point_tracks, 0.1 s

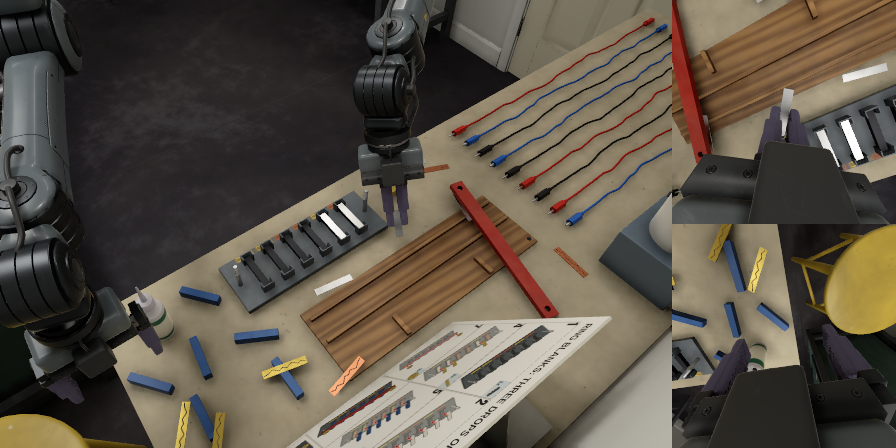R -279 178 627, 0 60 80, -80 48 -36, 94. L 100 -14 814, 16 85 51, -99 12 11, 11. Base. Camera 710, 0 -60 -80
0: (73.4, 322.6, 0.531)
1: (155.5, 339.1, 0.647)
2: (68.3, 391.6, 0.606)
10: (388.1, 146.8, 0.753)
11: (386.4, 215.8, 0.815)
12: (405.3, 213.5, 0.812)
base: (0.000, 0.000, 0.000)

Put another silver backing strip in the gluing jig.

0: (73.1, 322.7, 0.530)
1: (155.3, 339.2, 0.646)
2: (68.0, 391.8, 0.605)
10: (365.8, 148.5, 0.745)
11: (369.1, 215.8, 0.812)
12: (381.1, 213.3, 0.812)
